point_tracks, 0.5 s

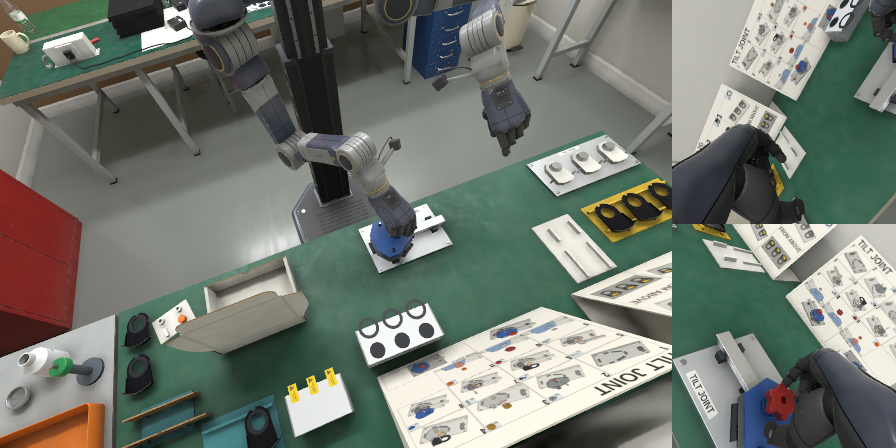R 158 6 796, 11 51 85, 72 55 -42, 30, tips 15 16 124, 15 78 125, 7 44 74, -10 41 65, -22 39 59. L 388 -195 734, 44 42 79, -14 -84 52, 32, tips 15 -15 124, 15 -79 125, 6 -44 74, -10 -40 66, -21 -39 60. Base. Camera 778, -11 -51 -85
0: (399.7, 198.5, 0.694)
1: (388.6, 220.2, 0.807)
2: (404.1, 230.9, 0.786)
3: (0.015, 0.016, 0.124)
4: (0.015, 0.078, 0.125)
5: (0.007, 0.044, 0.074)
6: (-0.010, 0.041, 0.065)
7: (-0.022, 0.039, 0.059)
10: (497.4, 104.6, 0.639)
11: (494.2, 133.5, 0.748)
12: (503.3, 148.8, 0.721)
13: (0.015, -0.015, 0.124)
14: (0.015, -0.079, 0.125)
15: (0.006, -0.044, 0.074)
16: (-0.010, -0.040, 0.066)
17: (-0.021, -0.039, 0.060)
base: (0.000, 0.000, 0.000)

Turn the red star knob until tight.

0: (399.9, 198.8, 0.694)
1: (387.2, 228.4, 0.795)
2: (405.5, 222.8, 0.798)
4: (0.015, 0.077, 0.125)
7: (-0.021, 0.039, 0.060)
10: (497.4, 104.7, 0.639)
11: (494.2, 133.6, 0.748)
12: (503.3, 148.8, 0.721)
16: (-0.010, -0.040, 0.065)
